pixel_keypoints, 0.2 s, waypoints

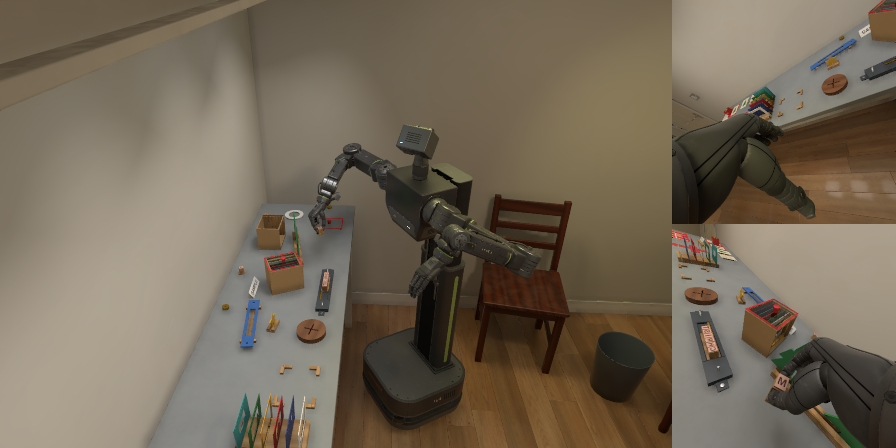R -73 24 2069, 20 95 23, -87 28 -40, 8, tips 13 24 105, 13 52 105, 6 37 55, -8 35 49, -18 34 44. L 288 209 1519, 2 86 50, 91 -23 35, 81, tips 13 10 103, 18 -89 104, 3 -90 105, -11 -90 102, -24 -88 86. Base. Camera 2079, -2 -86 -50

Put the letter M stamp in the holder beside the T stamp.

R479477470484517467481518470t500504499i500496499m500500501r500500501l501499502 L589548500599587500573600500 B500500500
